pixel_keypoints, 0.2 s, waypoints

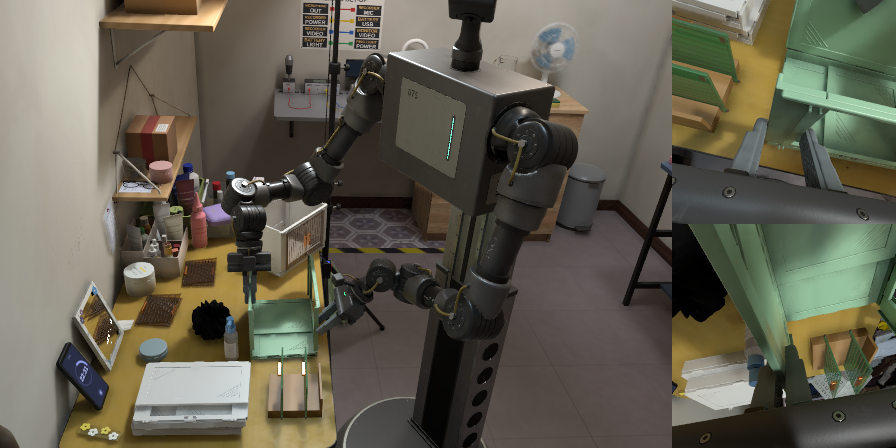R -223 194 1565, 2 100 2, 99 -2 12, 5. L -38 258 1548, -72 64 27, -12 -49 86, 35. Base. Camera 1091, 5 -87 -49

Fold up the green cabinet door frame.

R413541500404610499424610501 L518606500483636503486660497
